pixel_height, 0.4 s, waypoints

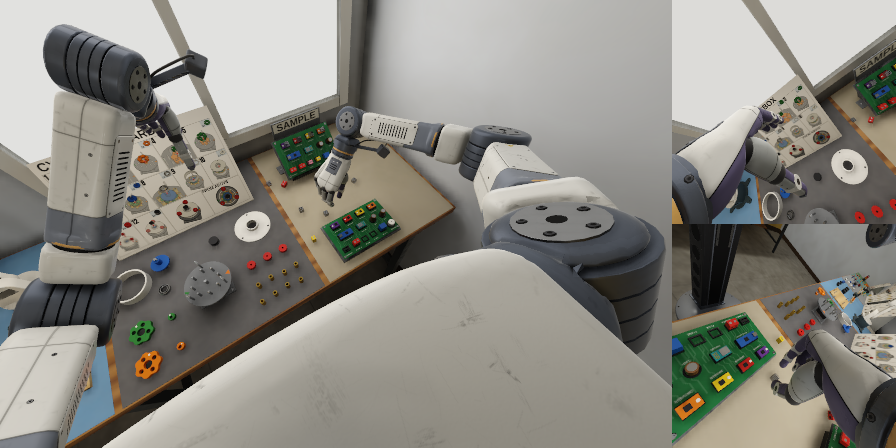R -2 604 449, 0 100 0, -58 0 -82, 13, tips 15 26 124, 15 64 125, 6 44 74, -10 41 66, -21 39 59. L -312 352 397, 0 100 0, 53 0 -85, 96, tips 15 12 123, 21 -106 124, 4 -106 125, -13 -107 122, -28 -104 102. Base. Camera 688, 0 86 52, 100 0 0

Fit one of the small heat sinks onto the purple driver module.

R326201069500542501497t500502500i500502500m500500501r500500499l500500500 L181145335 B500499500
